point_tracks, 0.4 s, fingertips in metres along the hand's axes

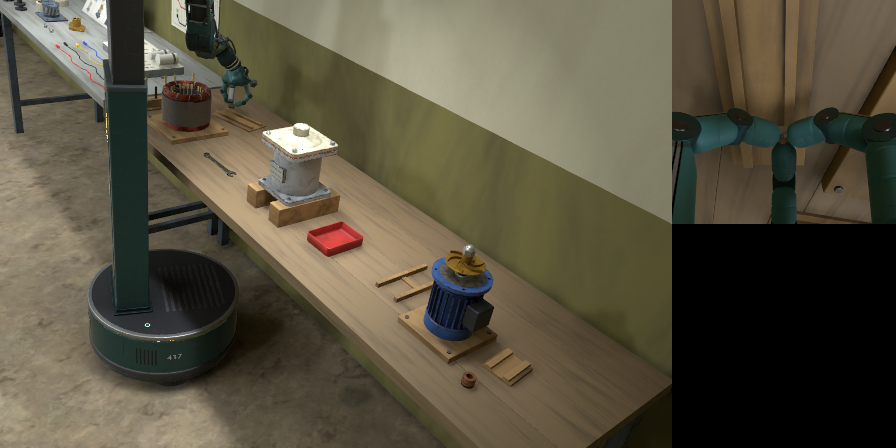R -381 -436 2465, -14 85 51, -91 9 -40, 8, tips 0 -13 135, 10 6 136, -10 6 136. Base. Camera 986, 13 -85 -51
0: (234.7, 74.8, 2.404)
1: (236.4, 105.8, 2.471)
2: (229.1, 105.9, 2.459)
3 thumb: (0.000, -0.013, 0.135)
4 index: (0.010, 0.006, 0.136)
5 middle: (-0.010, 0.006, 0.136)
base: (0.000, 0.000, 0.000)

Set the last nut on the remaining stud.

0: (252.8, 71.5, 2.352)
1: (253.6, 103.4, 2.415)
2: (248.2, 103.3, 2.410)
3 thumb: (0.000, -0.006, 0.131)
4 index: (-0.001, 0.000, 0.127)
5 middle: (0.001, 0.000, 0.127)
